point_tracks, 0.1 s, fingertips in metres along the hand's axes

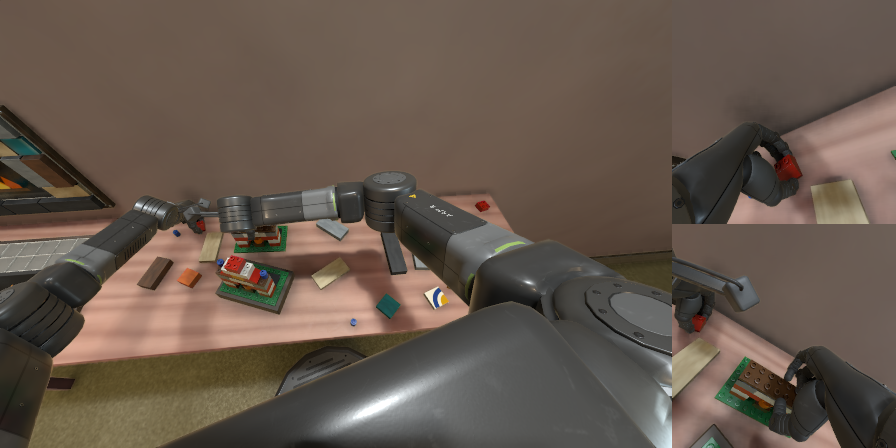R -237 12 702, -9 59 80, -4 -81 59, 16, tips 17 25 107, 18 67 108, 6 45 63, -10 43 57, -22 42 51. L -454 4 795, 0 59 81, 34 76 -55, 26, tips 15 -24 125, 24 -65 125, 6 -65 125, -10 -40 64, -21 -39 58. Base. Head -20 54. Camera 663, 0 -59 -81
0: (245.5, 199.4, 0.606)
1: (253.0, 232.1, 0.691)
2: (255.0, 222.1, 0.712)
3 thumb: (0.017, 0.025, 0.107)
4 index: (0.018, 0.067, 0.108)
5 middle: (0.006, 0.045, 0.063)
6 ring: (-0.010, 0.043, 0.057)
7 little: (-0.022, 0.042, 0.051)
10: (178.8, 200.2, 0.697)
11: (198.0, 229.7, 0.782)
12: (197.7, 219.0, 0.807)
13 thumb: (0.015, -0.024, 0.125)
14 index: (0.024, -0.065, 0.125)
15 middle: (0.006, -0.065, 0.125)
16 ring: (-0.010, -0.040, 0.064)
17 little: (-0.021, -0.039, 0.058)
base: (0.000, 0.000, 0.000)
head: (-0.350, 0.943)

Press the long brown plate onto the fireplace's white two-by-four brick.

0: (245.6, 199.7, 0.606)
1: (253.5, 230.1, 0.696)
2: (254.6, 224.4, 0.709)
3 thumb: (0.018, 0.034, 0.103)
4 index: (0.019, 0.056, 0.103)
6 ring: (-0.010, 0.042, 0.057)
7 little: (-0.022, 0.042, 0.052)
10: (178.9, 200.4, 0.698)
11: (198.0, 227.8, 0.787)
12: (197.7, 221.0, 0.804)
13 thumb: (0.017, -0.047, 0.118)
14 index: (0.022, -0.053, 0.121)
15 middle: (0.006, -0.054, 0.120)
16 ring: (-0.010, -0.040, 0.061)
17 little: (-0.020, -0.039, 0.056)
